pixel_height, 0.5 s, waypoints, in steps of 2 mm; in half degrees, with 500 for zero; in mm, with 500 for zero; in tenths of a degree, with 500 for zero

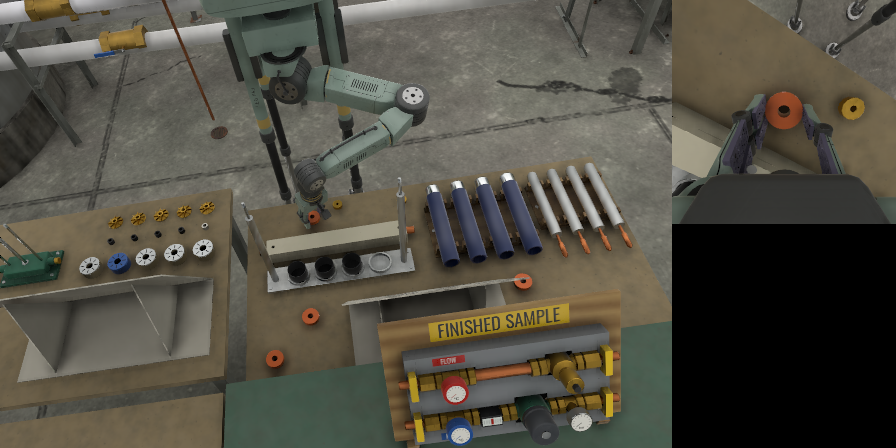R -246 1288 1012, -14 97 20, 82 0 58, 45. Base. Camera 2007, -11 79 60, 99 13 0

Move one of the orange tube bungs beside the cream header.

R312217354500500500492 B500500500
